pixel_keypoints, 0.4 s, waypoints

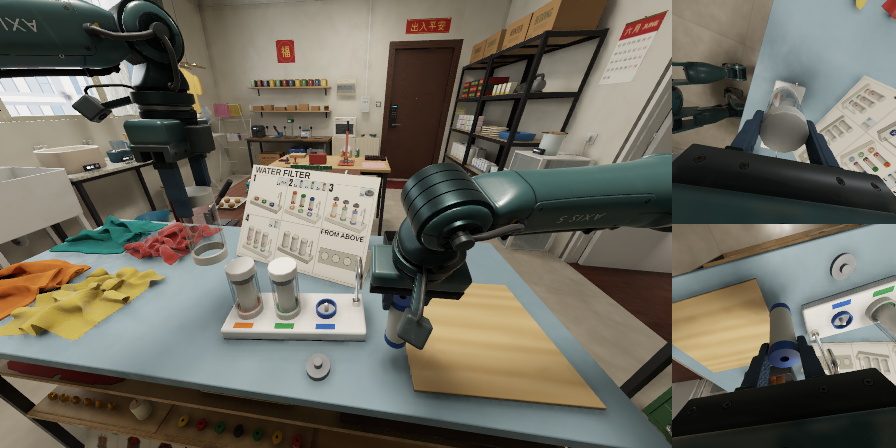R 104 125 355, 4 67 74, -99 -5 10, 36. L -226 -36 360, 0 89 46, -2 -46 89, 55. Base. Head -5 28. Camera 432, 0 -89 -46

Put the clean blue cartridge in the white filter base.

R505545541512608536500606525 L335342499369455488348477513 B500500500
